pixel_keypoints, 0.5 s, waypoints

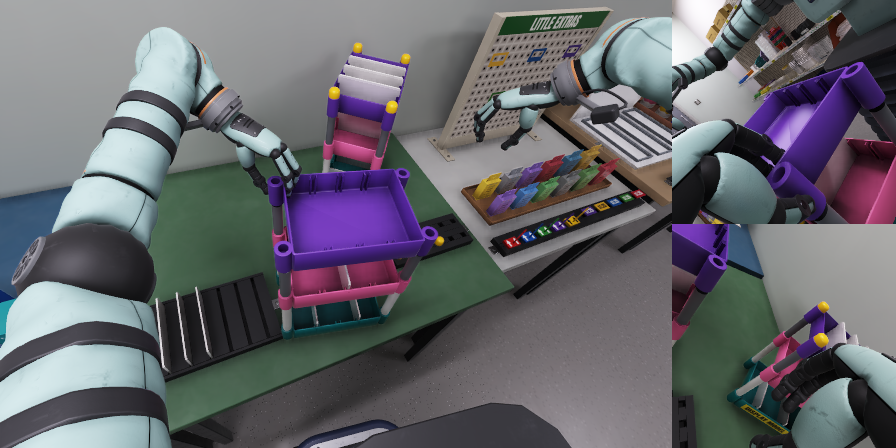R 281 -150 571, -11 61 79, -88 -42 20, 31, tips 13 18 104, 18 61 105, 3 61 105. L -95 -57 497, 14 73 67, -95 -9 29, 19, tips 17 -27 104, 19 -62 106, 3 -55 103. Base. Camera 1437, 11 -61 -79

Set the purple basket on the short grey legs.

R695275499669380500644366498t500500500i501500500m500500500 L413339513431448505445449514t501473488i499517496m501514493 B500500500
